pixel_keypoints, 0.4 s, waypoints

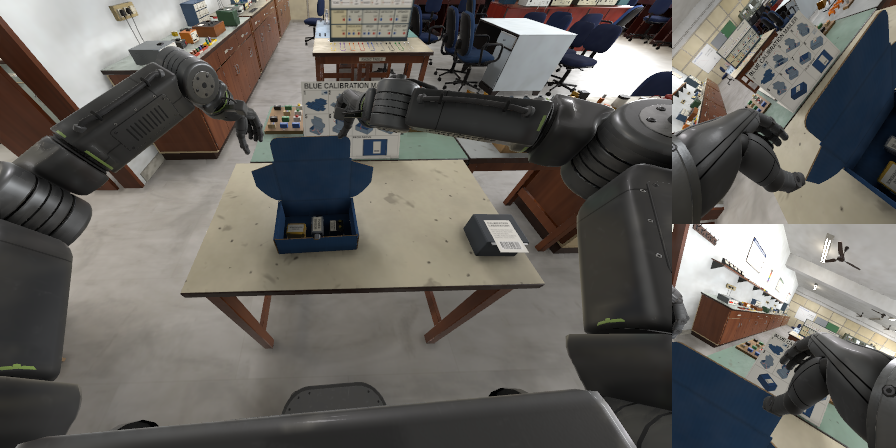R 9 -241 537, -37 24 90, -8 -97 22, 48, tips 13 9 105, 17 70 105, 4 69 105, -10 70 102, -23 72 92. L -212 -205 571, 0 65 76, -24 74 -63, 48, tips 13 -9 104, 18 -69 105, 3 -70 105, -11 -70 102, -23 -72 92. Base. Head -4 50. Camera 591, 0 -64 -77

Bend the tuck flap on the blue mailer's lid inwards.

R522289514500364513499328511t500499500i500500500m500500500r500500500l500500500 L400303499409390501422370500t500500500i500500500m500500500r500500500l500501500 B500500500
